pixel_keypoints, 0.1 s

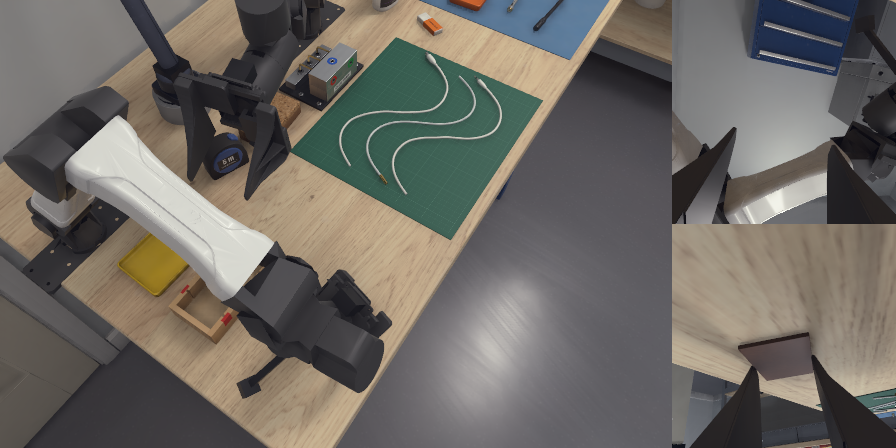R 8 165 721, 46 11 88, -63 -66 41, 44. L -141 -53 637, -37 86 -35, 93 31 -20, 75. Camera 717, -2 -52 -86

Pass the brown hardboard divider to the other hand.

R458682487517695489490645487 L427324497422456496354422496
